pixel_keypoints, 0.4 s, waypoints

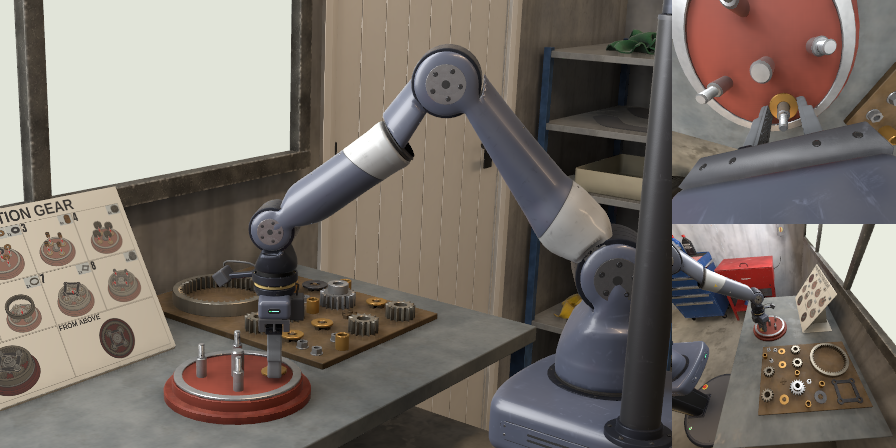R -96 219 1655, -2 97 25, -4 -25 97, 38. Base. Camera 673, 2 -97 -25

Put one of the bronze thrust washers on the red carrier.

R438602501438715512439708490 B500500500
